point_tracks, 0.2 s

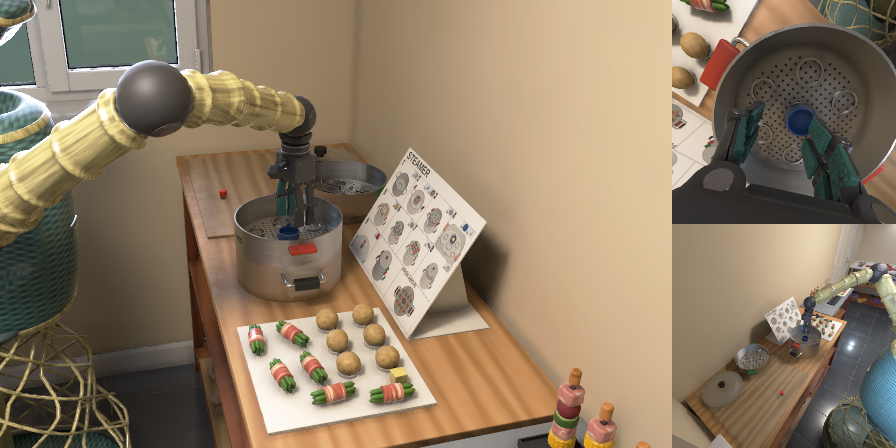R -92 -25 1691, -3 89 46, -61 -38 70, 59. Base. Camera 927, 3 -89 -45
0: (294.6, 163.0, 1.636)
1: (304.6, 218.5, 1.663)
2: (284.8, 205.6, 1.719)
base: (0.000, 0.000, 0.000)

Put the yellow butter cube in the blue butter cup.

0: (305.6, 166.1, 1.591)
1: (315.4, 221.0, 1.627)
2: (295.1, 211.5, 1.666)
